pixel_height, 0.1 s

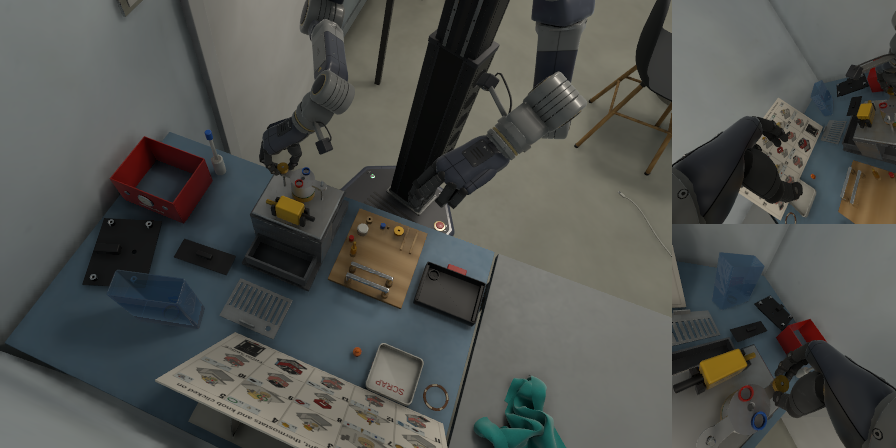R -94 844 611, 0 100 -1, -99 0 -13, 18, tips 13 30 124, 24 62 126, 6 62 125, -10 42 56, -22 42 51. L 196 655 417, -23 97 -12, 85 26 45, 64, tips 15 -7 125, 24 -86 126, 7 -86 126, -10 -41 66, -21 -39 59. Base. Camera 1068, 3 88 48, 100 -4 0

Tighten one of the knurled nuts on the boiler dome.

R282166225501499500485t506515496i498491497m500493497r500500500l501499500 L433195414500500500500t500500500i500500500m500499500r500500499l500500500 B500500500
